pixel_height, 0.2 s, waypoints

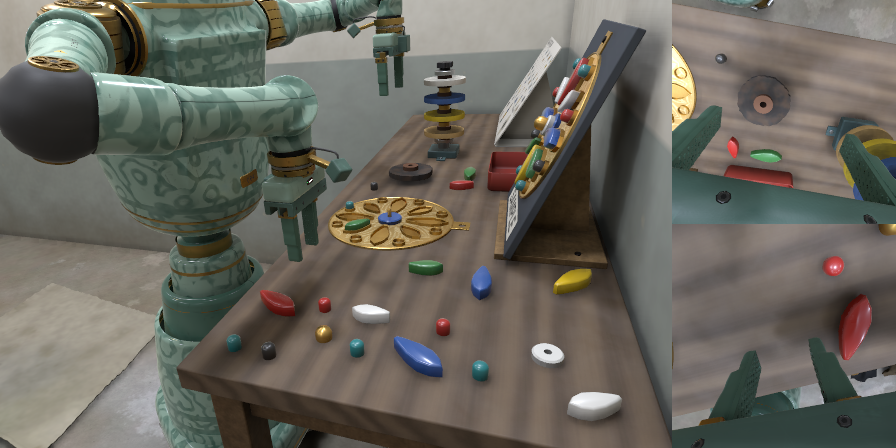R -77 321 649, 1 100 0, -40 0 -92, 46. L 122 167 1165, 1 100 0, 40 0 92, 110. Base. Camera 388, -3 41 91, 100 8 0

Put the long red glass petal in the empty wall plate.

R286261063500523501500 L391085221500500500500 B500500500
